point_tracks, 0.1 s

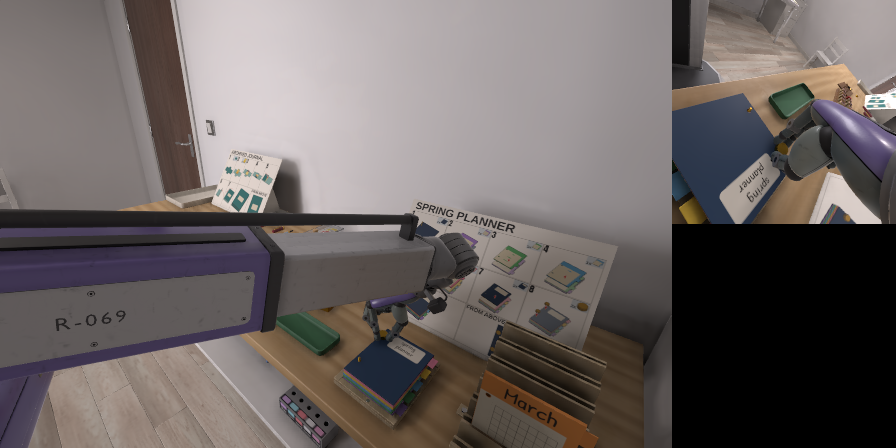R 99 232 648, -1 93 38, -94 -14 32, 11, tips 16 33 122, 24 57 122, 7 61 123, -8 29 64, -17 31 56. Base. Camera 517, 1 -92 -38
0: (385.8, 284.4, 0.603)
1: (388.9, 334.5, 0.643)
2: (374.6, 330.8, 0.653)
3: (0.016, 0.033, 0.122)
4: (0.024, 0.057, 0.122)
5: (0.007, 0.061, 0.123)
6: (-0.008, 0.029, 0.064)
7: (-0.017, 0.031, 0.056)
base: (0.000, 0.000, 0.000)

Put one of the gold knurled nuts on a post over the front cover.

0: (384.5, 284.3, 0.603)
1: (384.4, 335.0, 0.642)
2: (377.4, 329.7, 0.657)
3: (0.017, 0.048, 0.116)
4: (0.023, 0.051, 0.121)
5: (0.006, 0.049, 0.117)
6: (-0.008, 0.029, 0.062)
7: (-0.016, 0.031, 0.057)
